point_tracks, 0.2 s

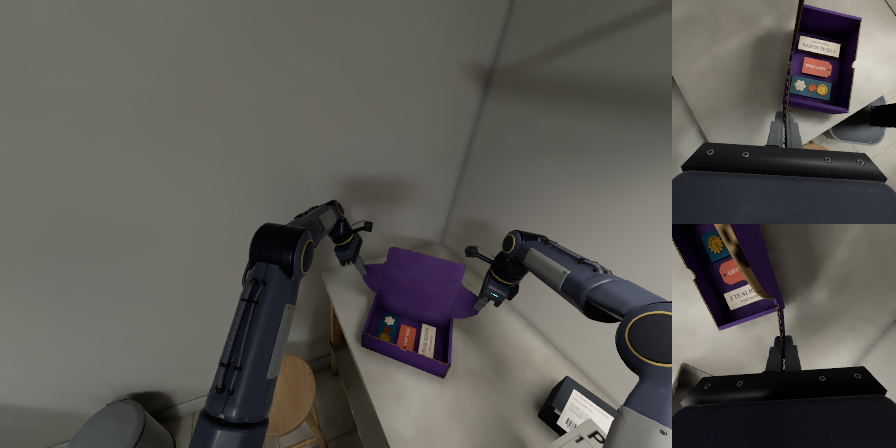R 395 224 703, -12 77 62, 59 -45 67, 2. L 88 149 815, 48 80 37, -28 54 -79, 2. Base. Camera 761, 0 -82 -57
0: (500.3, 276.0, 0.628)
1: (476.7, 306.4, 0.695)
2: (478.4, 301.1, 0.710)
10: (345.0, 240.5, 0.771)
11: (361.7, 271.6, 0.807)
12: (363.0, 266.9, 0.824)
base: (0.000, 0.000, 0.000)

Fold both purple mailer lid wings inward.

0: (499.1, 278.5, 0.619)
1: (475.0, 307.7, 0.690)
2: (477.9, 303.6, 0.702)
10: (344.2, 244.7, 0.754)
11: (362.0, 273.9, 0.798)
12: (362.2, 269.5, 0.815)
